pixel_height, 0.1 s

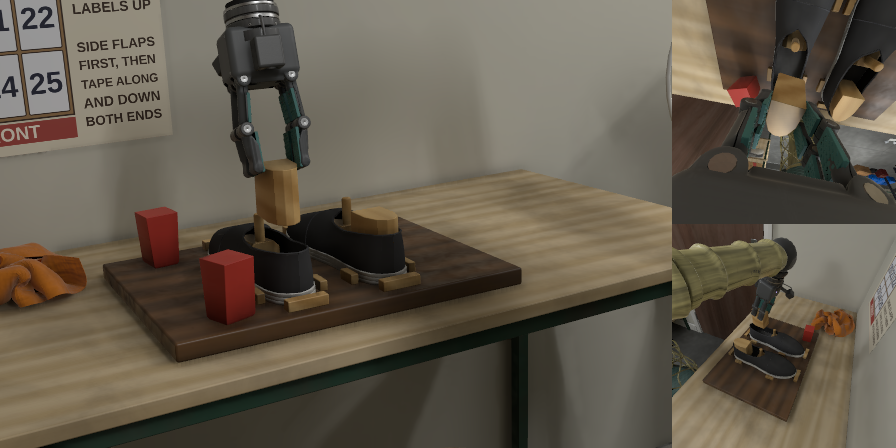R -81 210 1069, 12 95 -28, 93 0 37, 41. Camera 392, -1 26 96, 100 5 0

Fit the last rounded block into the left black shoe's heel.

R271165172500492501488
